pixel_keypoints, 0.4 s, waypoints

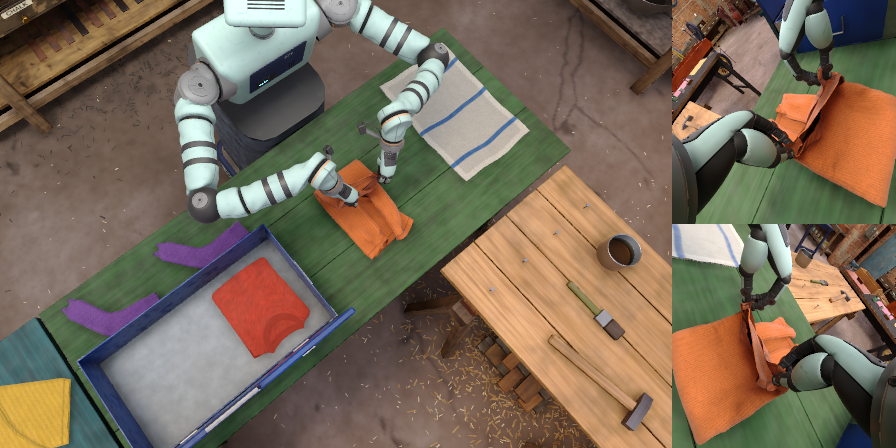R 21 -74 1438, -16 14 98, 89 44 8, 0, tips 13 39 104, 17 53 104, 3 51 105. L 124 -146 1464, -16 14 98, -15 -98 11, 0, tips 13 -42 103, 18 -54 105, 4 -45 103. Base. Camera 1470, 2 -31 -95

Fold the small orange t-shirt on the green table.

R523463501511470501515473501t502520490i499489496m500492497 L561423501548427501549441501t502483491i499512496m500501499 B501500500
